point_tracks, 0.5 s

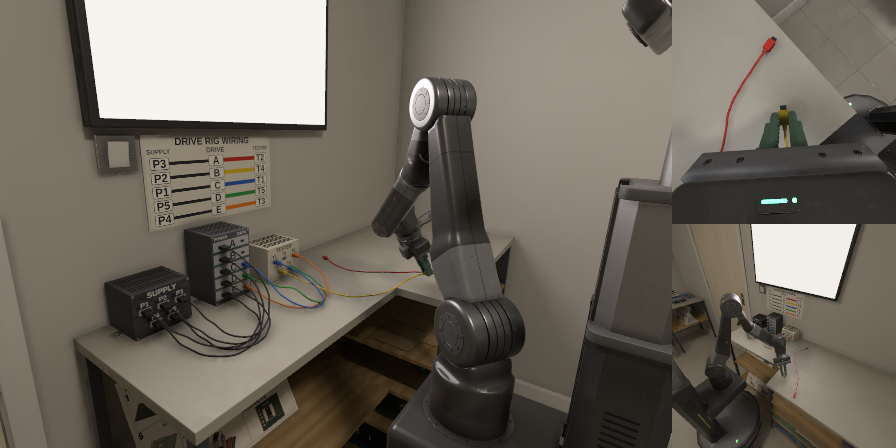R 274 140 1131, 46 81 37, 33 24 -91, 13. Base. Camera 459, 2 -97 -25
0: (410.7, 237.8, 1.086)
1: (422.9, 267.4, 1.146)
2: (428.9, 271.2, 1.116)
base: (0.000, 0.000, 0.000)

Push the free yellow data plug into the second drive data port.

0: (376.9, 233.9, 1.021)
1: (383.8, 263.5, 1.097)
2: (389.6, 265.2, 1.084)
